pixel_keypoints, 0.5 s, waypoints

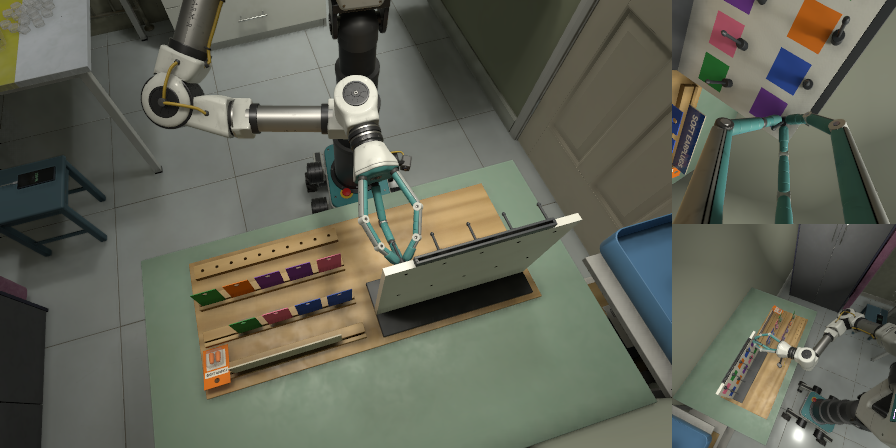R 108 56 675, 25 95 -18, 4 -20 -98, 8, tips 0 -11 198, 9 5 199, -9 5 199. Base. Camera 889, -4 -44 -90

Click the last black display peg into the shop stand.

R544452495562553491564551502t500506498i483495494m515495494 B500500500
